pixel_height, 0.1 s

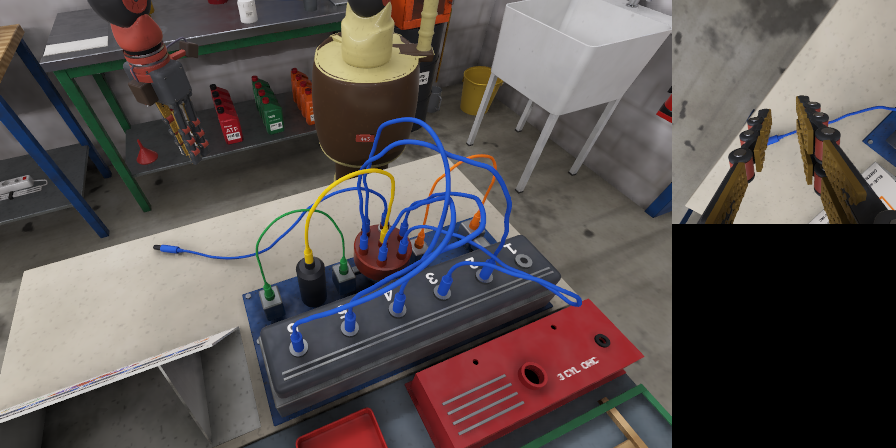R -303 437 583, 3 100 4, 88 0 -48, 27. Base. Camera 659, -2 76 65, 100 2 0

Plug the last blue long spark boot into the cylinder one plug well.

R176156220498535501500 B500500500
